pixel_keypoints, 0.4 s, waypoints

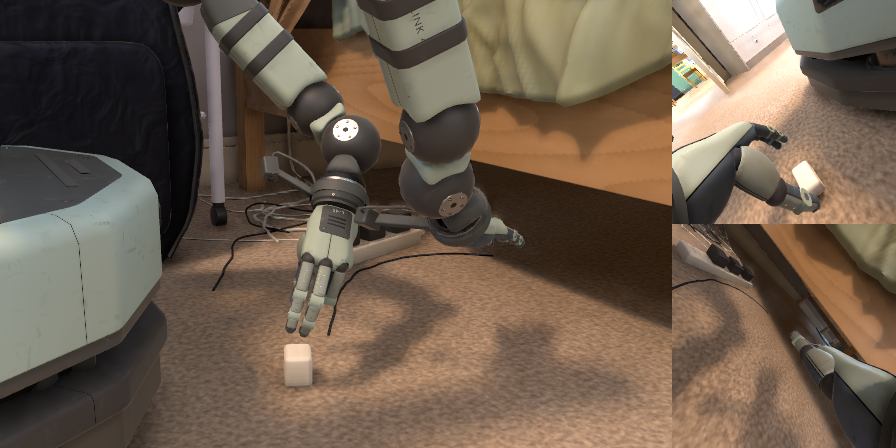R 157 71 849, 13 89 44, 52 -44 73, 23, tips 46 87 62, 22 118 85, 4 129 86, -15 122 82. L -41 92 801, -31 93 22, -8 -25 96, 73, tips 13 4 104, 20 -82 105, 6 -82 105, -9 -34 55. Camera 375, 0 -97 -25

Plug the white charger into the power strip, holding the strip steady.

R629449500t500500500i500502497m500499501 L497523515461651506466696522t499494500i500504500m500505500r500500500
